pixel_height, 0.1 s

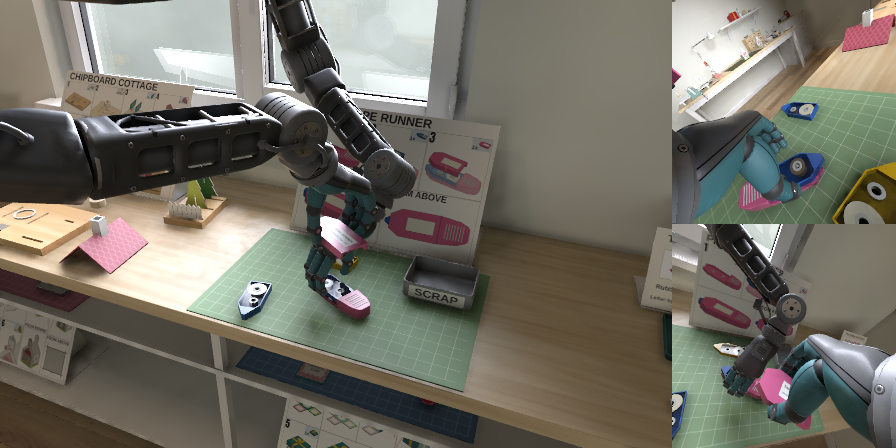R 5 388 686, -6 99 8, 76 -1 65, 45, tips 15 14 125, 21 74 125, 4 74 125, -12 73 121. L -1 550 793, -7 99 7, 76 1 65, 56, tips 15 -11 125, 21 -82 125, 4 -82 125, -12 -83 122. Base. Camera 593, 1 48 88, 100 -2 0

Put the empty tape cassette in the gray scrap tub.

R333228204500500500485t500524496i500487497m500494498r500496499 L329277036501501499494t500494500i500505500m500505500r500505500 B500500500
